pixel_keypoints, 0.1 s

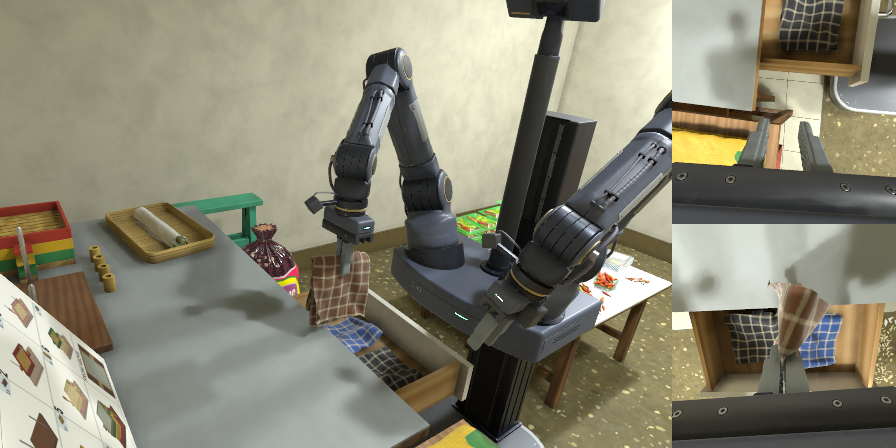R 14 90 988, -10 94 32, -61 -32 73, 3. L 245 192 787, -39 78 49, 77 -1 63, 30. Base. Camera 1390, 7 -92 -39

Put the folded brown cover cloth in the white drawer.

R515478538510558542506553537 L686593500 B500500500
